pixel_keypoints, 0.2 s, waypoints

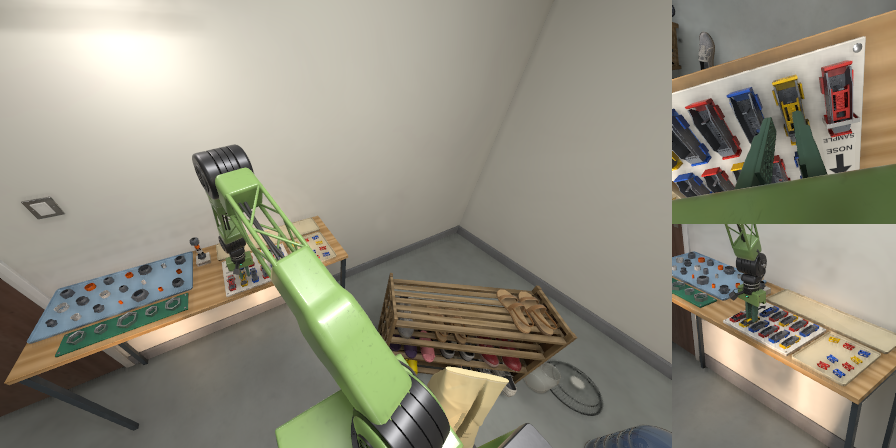R -458 266 1134, -1 79 61, -90 27 -36, 23. Base. Camera 930, 0 -79 -61

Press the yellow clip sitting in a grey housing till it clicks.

R404553504415575503406580503 B500500500
